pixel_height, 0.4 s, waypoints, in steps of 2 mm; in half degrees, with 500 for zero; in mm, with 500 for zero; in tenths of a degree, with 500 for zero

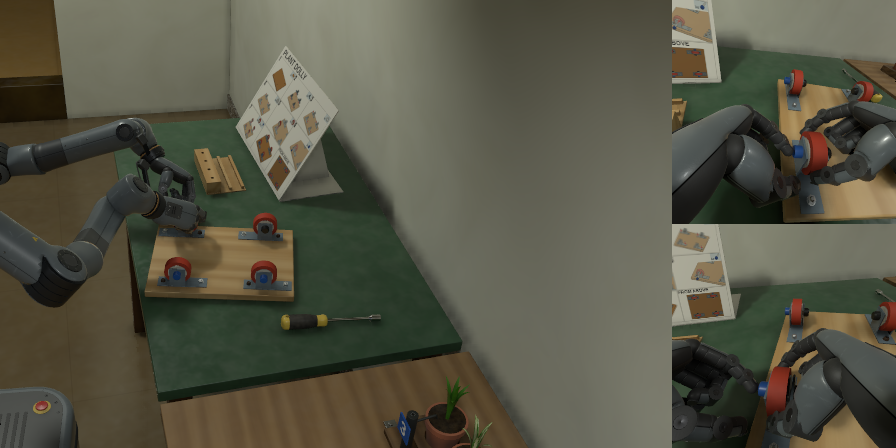R -263 1159 1590, -1 80 60, 100 7 -7, 33, tips 12 12 123, 26 79 125, 6 45 64, -14 43 56. L -291 1156 1635, 9 69 -72, -95 -15 -27, 14, tips 17 -25 124, 25 -68 125, 6 -44 75, -13 -40 66. Base. Camera 2022, 5 58 81, 100 -9 0

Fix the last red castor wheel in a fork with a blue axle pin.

R184220432501498499485t508544487i496457483m500500500r500500500 L178206432499503500497t499501500i499506498m500500500r500499499 B500500499
